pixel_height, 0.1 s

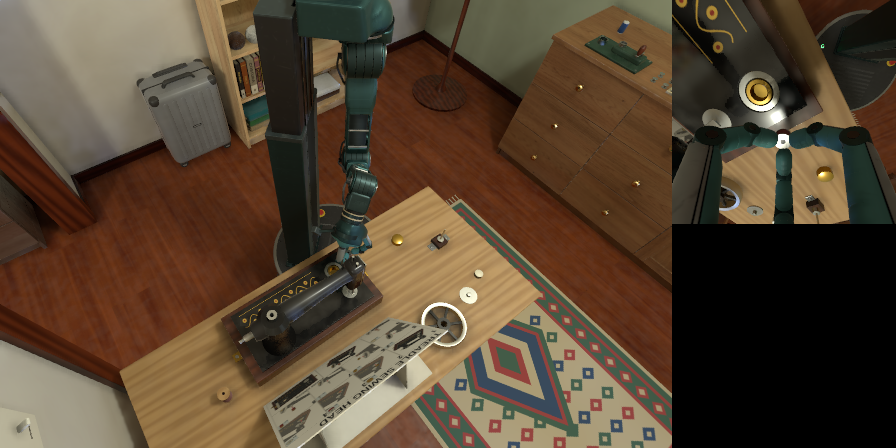R 67 1016 562, 4 100 -5, 47 3 88, 14, tips 0 -17 137, 13 8 136, -13 7 137. Base. Camera 1113, 2 84 55, 100 -3 0

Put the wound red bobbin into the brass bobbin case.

R343253099500500501486t500507496i493494494m508494494 B500500500
